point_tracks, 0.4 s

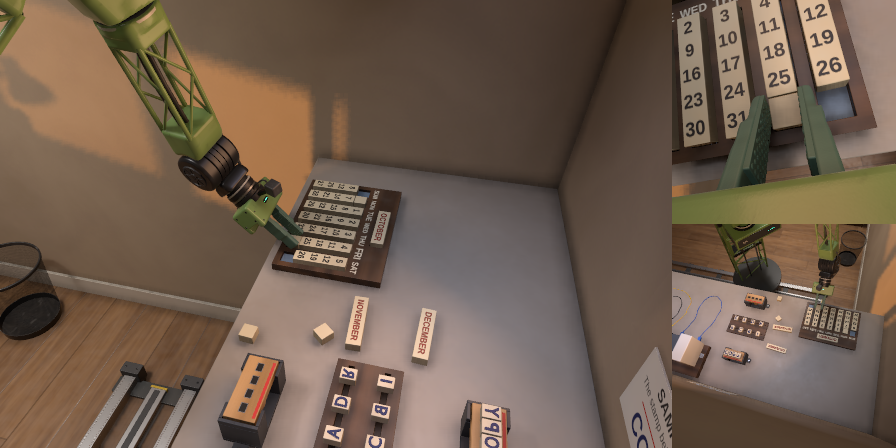R -79 35 1010, 69 65 33, -23 62 -75, 25. Base. Camera 702, 0 -77 -64
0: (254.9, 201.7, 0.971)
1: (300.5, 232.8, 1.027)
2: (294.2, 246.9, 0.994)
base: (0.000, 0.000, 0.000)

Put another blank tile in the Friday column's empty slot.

0: (254.9, 201.6, 0.971)
1: (301.5, 230.5, 1.033)
2: (293.1, 249.3, 0.988)
